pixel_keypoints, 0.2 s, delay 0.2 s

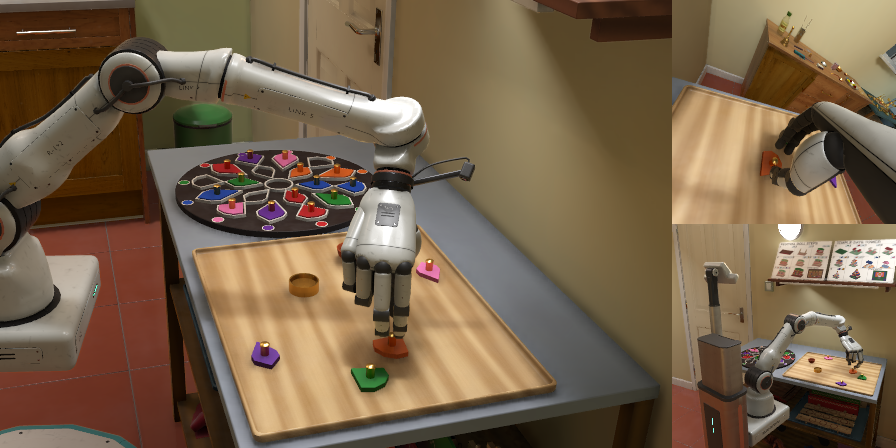R 89 143 1381, -2 90 44, -18 43 -89, 33, tips 21 39 176, 34 94 178, 9 94 178, -14 58 93, -31 56 84. Base. Camera 789, 2 -90 -43

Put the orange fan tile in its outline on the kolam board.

R560544506557635503554657509t500504500i500493500m500495500r500500500l501500499 B500500500
